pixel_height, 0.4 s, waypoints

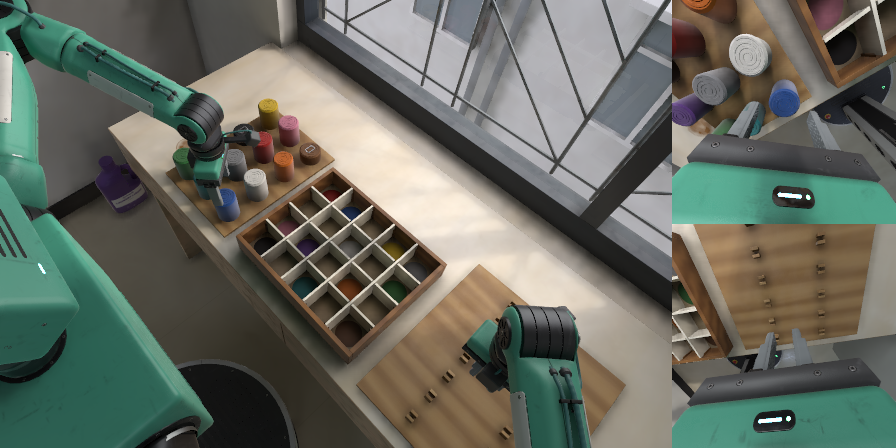R 259 746 180, 0 100 0, 69 0 -72, 25. L -240 816 611, 0 100 0, -4 0 -100, 72. Base. Camera 935, 2 85 53, 100 -2 0

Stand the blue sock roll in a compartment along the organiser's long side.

R484376189 L222192093500500500500 B500500500
